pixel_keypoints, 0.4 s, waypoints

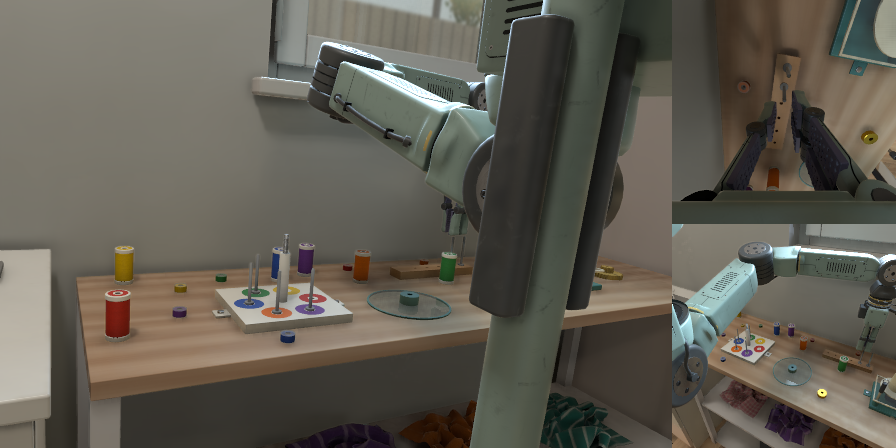R 236 1 1073, -9 98 18, 61 19 -77, 17. Base. Camera 280, 9 -98 -18

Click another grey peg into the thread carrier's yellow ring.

R620443507605527507619533507 B500500500
